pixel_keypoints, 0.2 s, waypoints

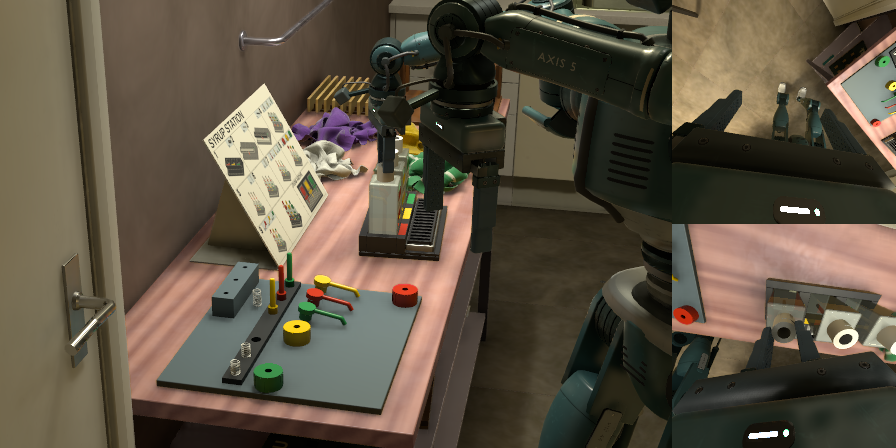R 95 -117 2098, 0 92 38, -19 -38 91, 31. L 128 -5 1165, 0 92 39, -33 -37 87, 110. Base. Camera 884, 0 -92 -39

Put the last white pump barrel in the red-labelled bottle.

R549319500550414502546404498 L624330500 B500500500
